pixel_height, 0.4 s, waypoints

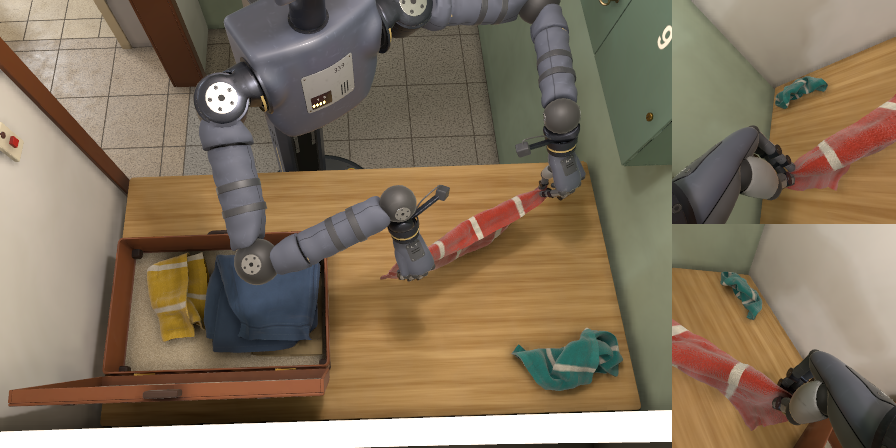R 156 1156 337, -6 99 10, 48 12 -87, 0, tips 15 37 125, 22 52 126, 4 50 127, -13 47 122, -27 49 109. L 481 1156 518, -6 99 10, -49 -12 87, 0, tips 14 -37 125, 22 -51 126, 4 -51 126, -13 -47 121, -28 -49 109. Base. Camera 1402, -2 94 35, 100 2 0

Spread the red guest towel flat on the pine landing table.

R402250265502497501500t506546472i497474486m501485491r500500500l500500500 L532174264502497502500t508453471i495527485m501515492r500500500l500500500 B500500500
